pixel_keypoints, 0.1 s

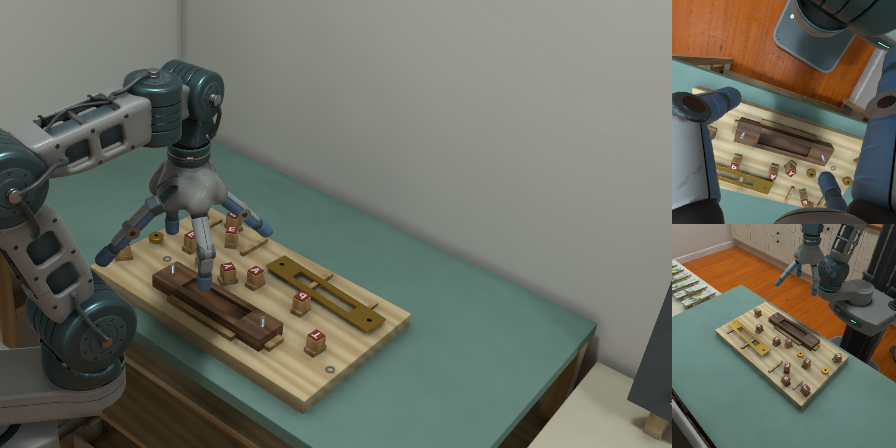R -220 42 1279, -10 84 54, -44 -52 73, 130, tips 0 -73 157, 124 0 138, 0 76 157, -124 0 138. Camera 956, 10 -84 -53

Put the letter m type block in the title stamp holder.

R339430529342568530337497524t500513500i500500499m500488500r500500499
